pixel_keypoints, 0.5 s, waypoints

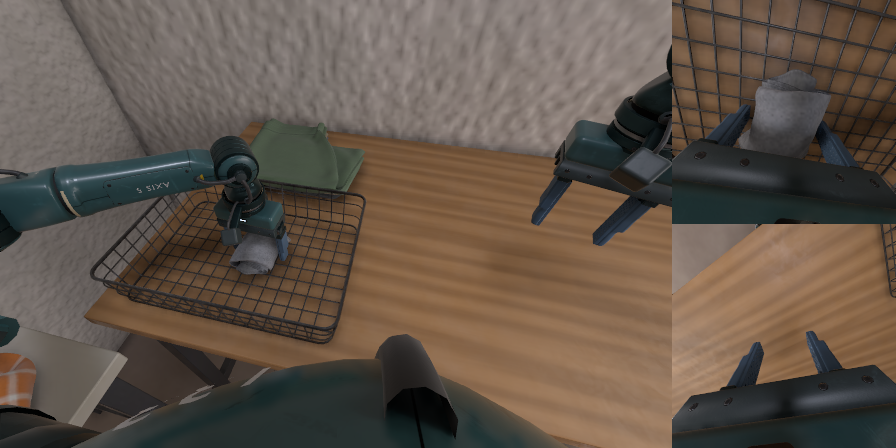R 301 0 377, 0 67 74, -87 -36 33, 60. L -153 49 593, 0 68 73, -96 -20 18, 90. Base. Head 11 47. Camera 1292, 0 -68 -73

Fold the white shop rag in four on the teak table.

R804376500 L404437426392501440447520435 B500500500
